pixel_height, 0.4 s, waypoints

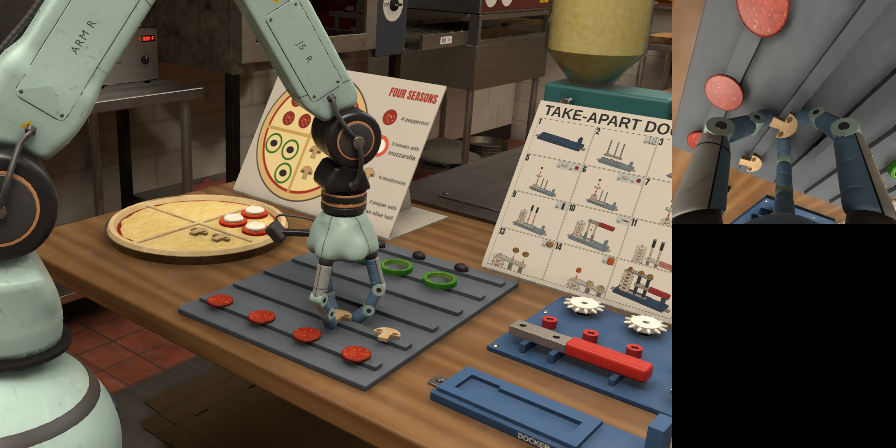R 21 475 996, 1 100 1, 55 -1 83, 31, tips 0 -23 147, 21 12 147, -20 12 147. Base. Camera 500, 1 33 94, 100 -3 0

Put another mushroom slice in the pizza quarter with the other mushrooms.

R338303037500500500482t500507496i488493494m509494495 B500499500
